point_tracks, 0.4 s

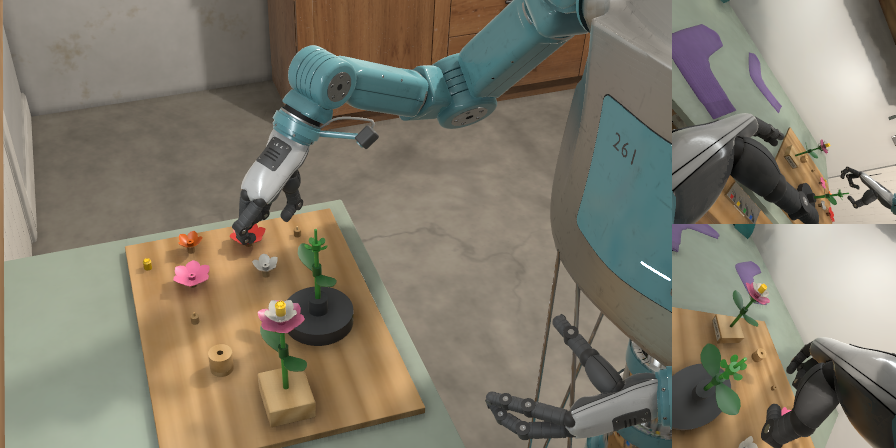R -92 10 1238, -9 75 65, -66 45 -60, 34, tips 15 13 110, 15 80 111, 6 43 74. L 215 155 1007, -68 -46 57, 67 -70 24, 96, tips 15 12 123, 21 -106 124, 4 -106 125. Camera 924, -1 -79 -62
0: (270.6, 160.1, 1.159)
1: (280.9, 221.4, 1.254)
2: (253.1, 239.2, 1.222)
3: (0.015, 0.013, 0.110)
4: (0.015, 0.080, 0.111)
5: (0.006, 0.043, 0.074)
10: (622.6, 425.7, 0.939)
11: (561.1, 324.2, 1.021)
12: (496.3, 401.6, 0.993)
13: (0.015, 0.012, 0.123)
14: (0.021, -0.106, 0.124)
15: (0.004, -0.106, 0.125)

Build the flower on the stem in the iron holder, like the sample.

0: (233.2, 169.5, 1.196)
1: (252.6, 232.7, 1.284)
2: (218.4, 244.9, 1.261)
4: (0.016, 0.080, 0.111)
10: (622.5, 425.8, 0.939)
11: (561.1, 324.3, 1.021)
12: (496.2, 401.7, 0.993)
